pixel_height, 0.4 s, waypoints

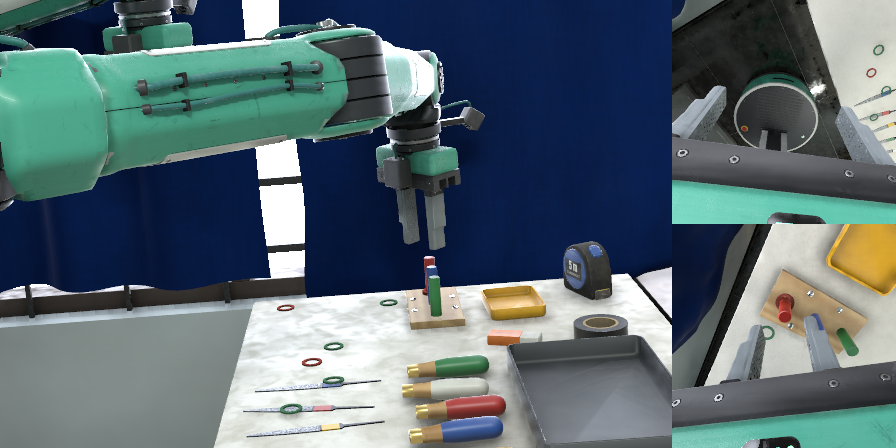R 85 377 1433, 3 100 3, 61 1 -79, 39. L -238 191 1380, 0 100 0, 81 0 -59, 110. Camera 466, -2 24 97, 100 8 0

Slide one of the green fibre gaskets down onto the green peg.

R388254068499544503500 L157123275
